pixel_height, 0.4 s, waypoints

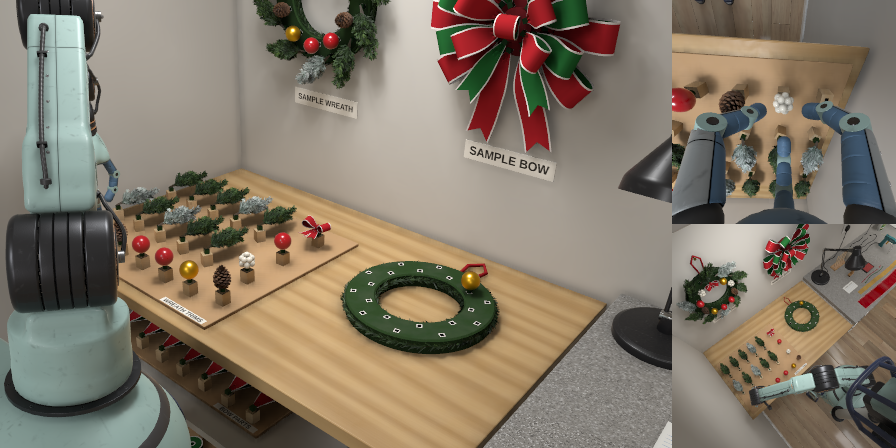R -487 582 1286, 3 100 5, -40 -4 92, 47, tips 0 -31 147, 27 16 146, -27 16 146. Base. Camera 690, 1 43 90, 100 -3 0

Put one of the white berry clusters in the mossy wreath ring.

R096209088500500500501i500500500m500500499 B500500500
